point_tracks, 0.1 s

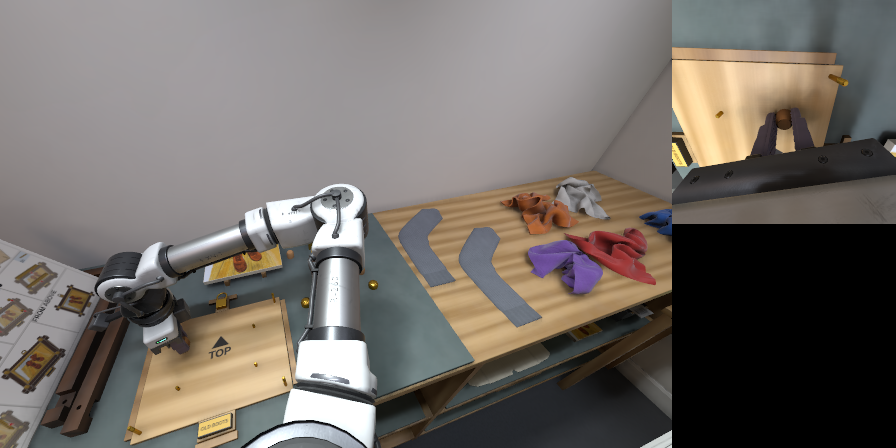R -339 259 550, 0 77 64, -53 -54 65, 21. Base. Camera 1431, 0 -77 -64
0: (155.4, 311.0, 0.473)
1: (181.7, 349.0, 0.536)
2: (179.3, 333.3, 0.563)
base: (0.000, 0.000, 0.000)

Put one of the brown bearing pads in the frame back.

0: (156.4, 312.3, 0.476)
1: (181.8, 345.9, 0.546)
2: (180.7, 338.1, 0.559)
